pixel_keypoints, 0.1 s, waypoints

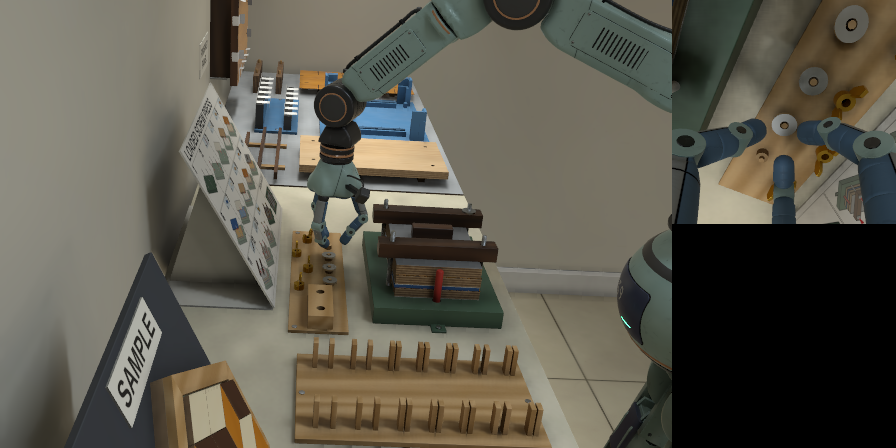R -10 23 1530, -7 91 40, -100 -5 -5, 28, tips 0 -24 145, 18 10 144, -18 10 145. Base. Camera 671, 7 -92 -40

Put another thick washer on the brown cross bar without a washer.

R497451508508543508476540508t500497501i505503502m494503502
